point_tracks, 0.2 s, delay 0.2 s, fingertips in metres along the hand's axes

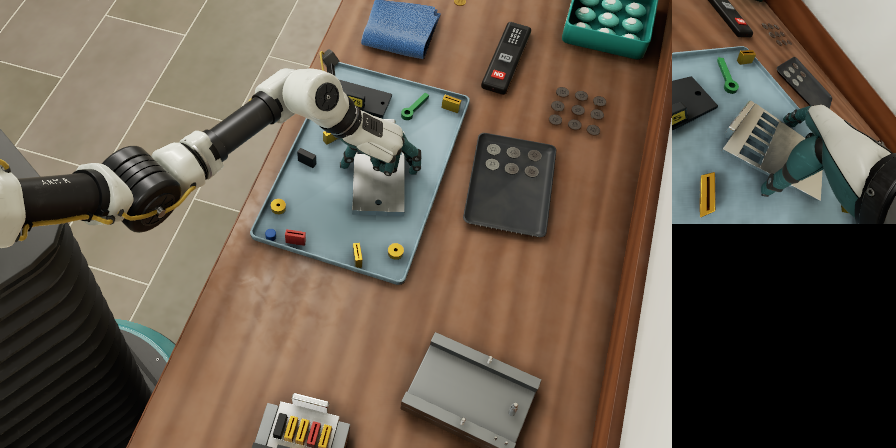R 75 -105 1463, 2 54 84, 100 2 -4, 96, tips 15 -12 123, 23 106 124, 6 106 125, -10 40 66, -22 39 60. Base. Camera 1192, 0 -54 -84
0: (379.5, 118.2, 1.362)
1: (344.7, 162.1, 1.466)
2: (411.2, 163.4, 1.461)
3 thumb: (0.015, -0.012, 0.123)
4 index: (0.023, 0.106, 0.124)
5 middle: (0.006, 0.106, 0.125)
6 ring: (-0.010, 0.040, 0.066)
7 little: (-0.022, 0.039, 0.060)
base: (0.000, 0.000, 0.000)

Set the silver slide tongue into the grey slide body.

0: (379.7, 119.4, 1.365)
1: (344.9, 163.1, 1.468)
2: (411.4, 164.3, 1.463)
5 middle: (0.005, 0.106, 0.125)
7 little: (-0.021, 0.039, 0.060)
